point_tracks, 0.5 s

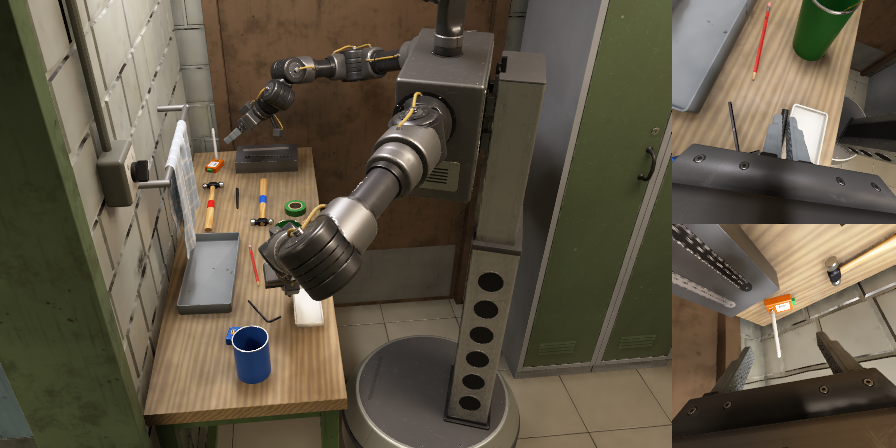R -312 -282 1895, -69 45 57, -30 54 -79, 87. L -112 142 1419, -12 37 92, 98 -11 17, 8. Base. Camera 971, -1 -83 -56
0: (258.5, 111.0, 1.827)
1: (241.8, 125.2, 1.937)
2: (226.9, 139.6, 1.853)
10: (289.2, 268.6, 1.308)
11: (292.7, 283.2, 1.421)
12: (280.9, 284.7, 1.416)
base: (0.000, 0.000, 0.000)

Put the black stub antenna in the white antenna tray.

0: (258.5, 110.9, 1.826)
1: (241.8, 125.1, 1.937)
2: (226.9, 139.6, 1.852)
10: (307.6, 281.3, 1.309)
11: (310.7, 295.0, 1.422)
12: (301.9, 295.8, 1.420)
base: (0.000, 0.000, -0.001)
